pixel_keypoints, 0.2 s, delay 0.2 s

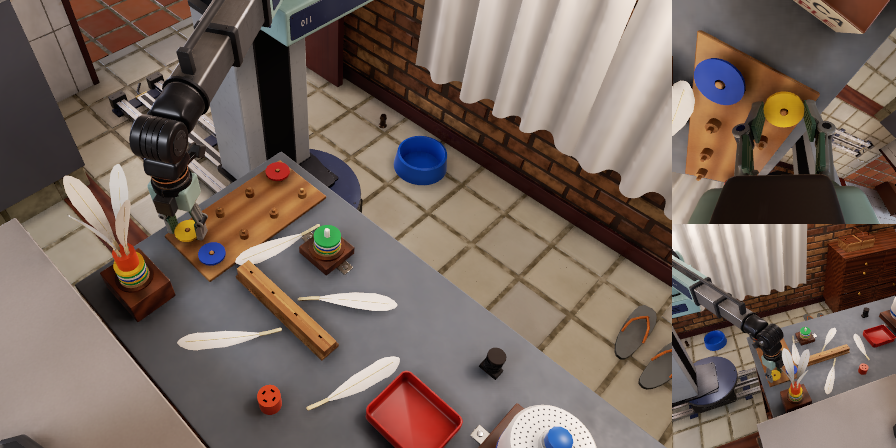R -283 7 1125, -1 63 78, -96 -21 16, 47. Base. Camera 915, 1 -63 -78

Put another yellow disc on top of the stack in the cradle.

R360427474386499476356489476 B500500500
